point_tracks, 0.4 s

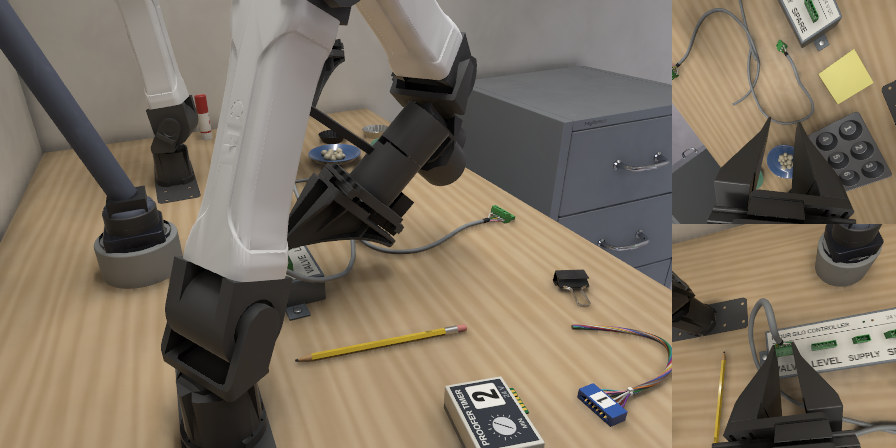R -51 10 575, -63 76 14, -33 -42 85, 20. L -52 -187 803, 14 97 21, -90 3 44, 32. Camera 1103, -5 -89 -45
0: (358.1, 146.5, 0.559)
1: (293.2, 240.5, 0.558)
2: (284.0, 224.6, 0.592)
10: (288.9, 18.9, 0.778)
11: (286.6, 103.4, 0.814)
12: (316.0, 98.8, 0.791)

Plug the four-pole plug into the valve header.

0: (359.3, 149.0, 0.562)
1: (294.5, 241.0, 0.565)
2: (287.7, 229.4, 0.591)
10: (288.9, 19.0, 0.778)
11: (286.5, 103.4, 0.814)
12: (316.0, 98.9, 0.791)
